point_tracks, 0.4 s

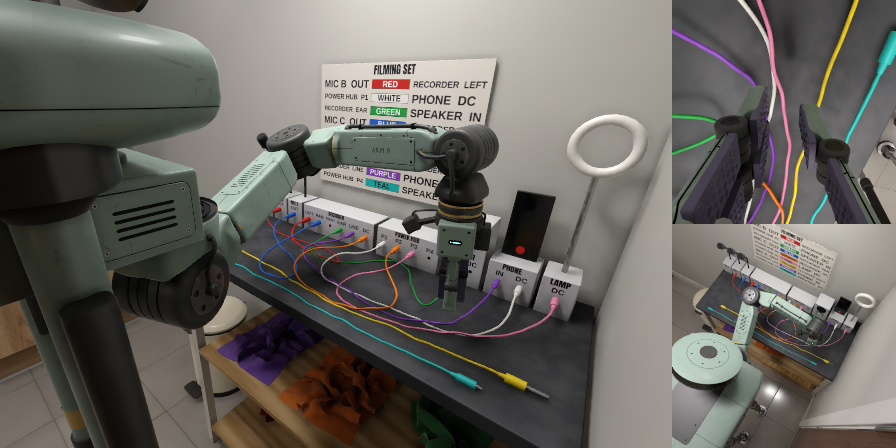R 196 123 556, 5 92 38, -39 37 -84, 22. Base. Camera 1252, 3 -93 -37
0: (456.4, 230.7, 0.510)
1: (450.8, 288.3, 0.574)
2: (448.5, 301.9, 0.539)
base: (0.000, 0.000, 0.000)

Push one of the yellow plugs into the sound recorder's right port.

0: (509.7, 263.0, 0.456)
1: (503.0, 327.0, 0.511)
2: (498.1, 342.5, 0.479)
